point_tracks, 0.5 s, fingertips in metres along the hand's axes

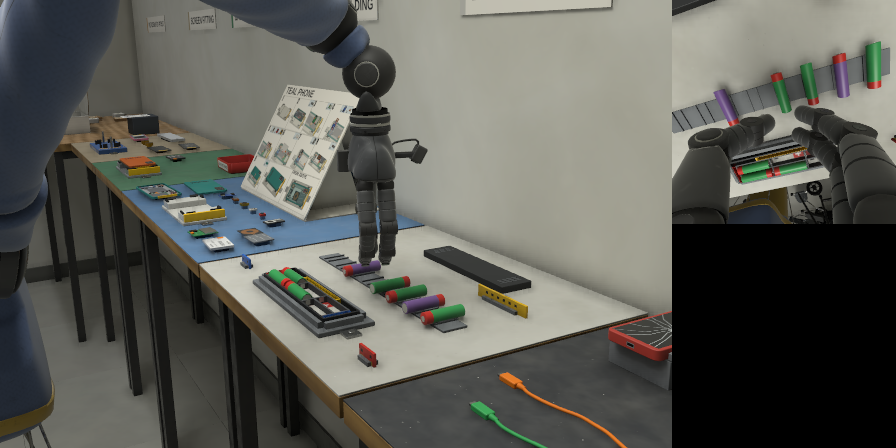R 56 36 1127, 3 96 26, 11 26 -96, 22, tips 0 -23 176, 15 22 178, -15 21 178. Base. Camera 402, -3 -97 -25
0: (370.1, 169.7, 1.096)
1: (369.5, 242.9, 1.148)
2: (373.9, 250.7, 1.107)
3 thumb: (0.000, -0.023, 0.176)
4 index: (0.015, 0.022, 0.178)
5 middle: (-0.015, 0.021, 0.178)
base: (0.000, 0.000, 0.000)

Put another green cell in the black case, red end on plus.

0: (387.4, 180.8, 1.109)
1: (382.5, 253.2, 1.158)
2: (396.4, 260.1, 1.122)
3 thumb: (0.000, -0.022, 0.176)
